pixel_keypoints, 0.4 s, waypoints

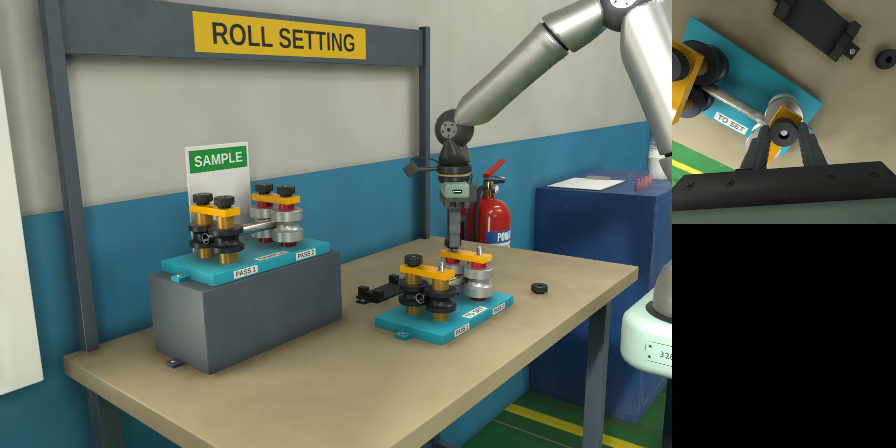R 240 30 1225, 3 98 20, 7 -21 98, 32. Base. Camera 1272, -3 -98 -20

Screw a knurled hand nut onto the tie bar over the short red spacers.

R615436500611523517618521484 B500500500
